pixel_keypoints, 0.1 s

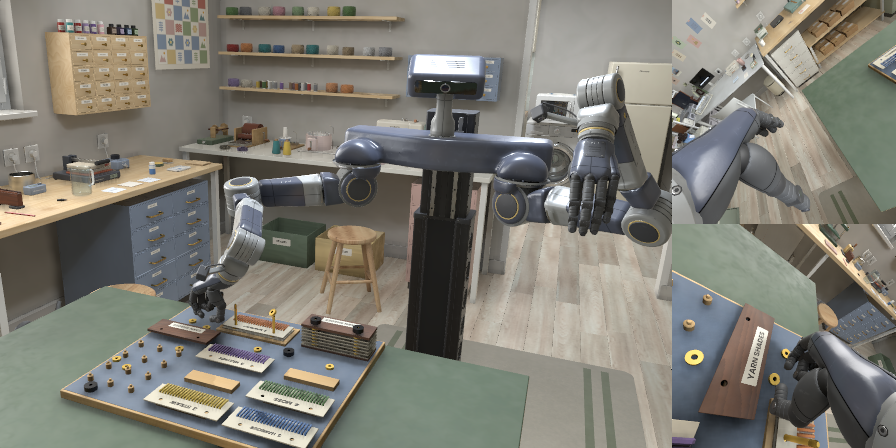R -303 230 1370, -3 96 29, -81 -19 55, 11, tips 17 28 106, 17 66 108, 7 44 74, -10 40 66, -21 39 59. L 423 -11 1017, -3 96 29, 36 -26 90, 96, tips 15 12 123, 21 -106 124, 4 -106 125, -13 -107 122, -28 -104 102. Base. Camera 1482, 3 -96 -29

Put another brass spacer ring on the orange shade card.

R368581501374653503368649500t500500500i500500500m500500500r500500500l500500500 L748388500 B500500500
